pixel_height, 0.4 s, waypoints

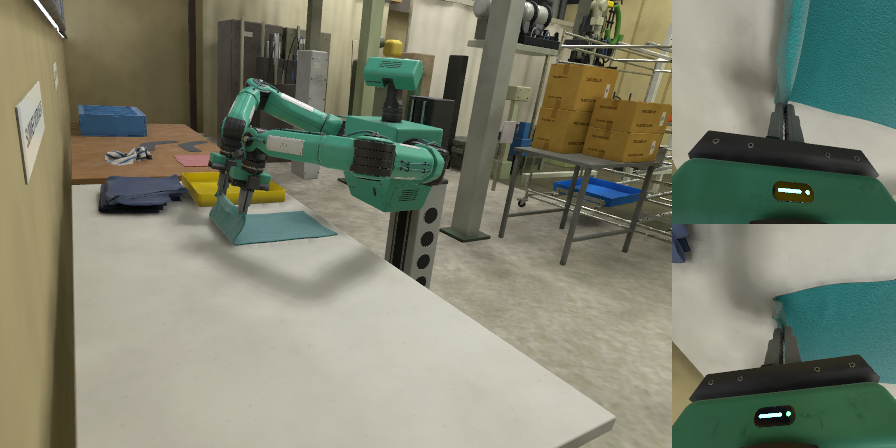R -342 409 1435, -16 98 -13, 86 20 47, 4. L -240 410 1261, -19 98 -6, 86 19 47, 4. Base. Camera 513, 3 32 95, 100 -9 0

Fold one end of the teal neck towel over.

R232192096496500507499 L254210096496500508496 B500500500
